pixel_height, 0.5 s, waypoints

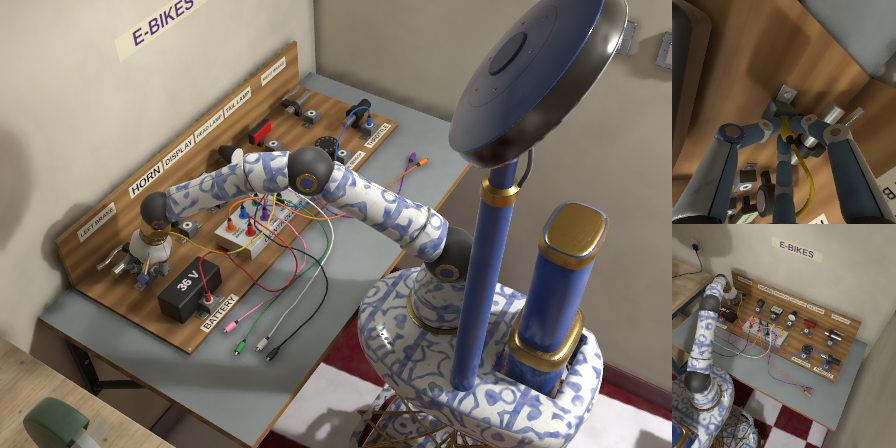R -450 1331 1151, -31 93 20, -79 -37 50, 12, tips 0 -12 146, 12 8 146, -12 7 146. Base. Camera 1387, -1 72 69, 100 1 0

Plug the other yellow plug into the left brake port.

R152251129493512502505t500497500i502501500m497502500 B500500500
